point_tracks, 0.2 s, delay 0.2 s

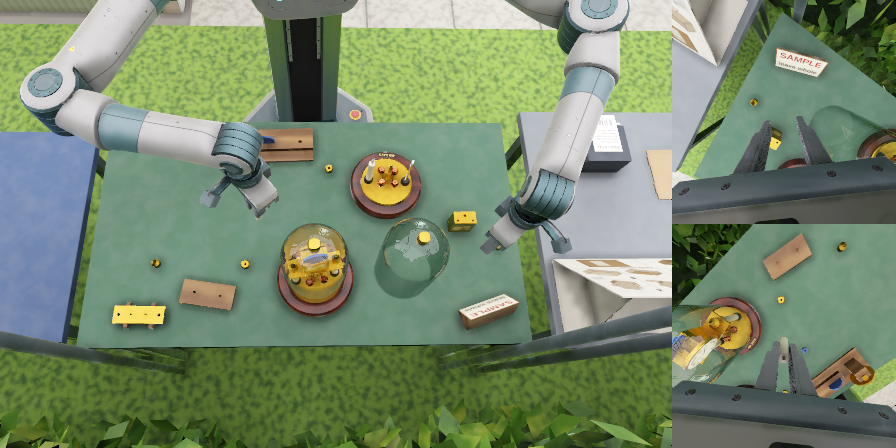R -173 -36 1037, -4 34 94, -67 -71 23, 15. L 348 37 1056, -3 33 94, -74 62 -24, 42. Base. Camera 1189, 3 -34 -94
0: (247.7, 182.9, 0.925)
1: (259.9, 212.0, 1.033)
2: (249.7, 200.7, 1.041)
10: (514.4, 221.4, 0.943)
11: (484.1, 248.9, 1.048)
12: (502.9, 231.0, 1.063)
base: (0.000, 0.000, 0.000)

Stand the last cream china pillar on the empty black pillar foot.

0: (299.6, 158.2, 0.926)
1: (304.1, 187.4, 1.036)
2: (298.1, 180.9, 1.041)
10: (514.5, 221.5, 0.943)
11: (484.2, 248.9, 1.048)
12: (503.0, 231.1, 1.064)
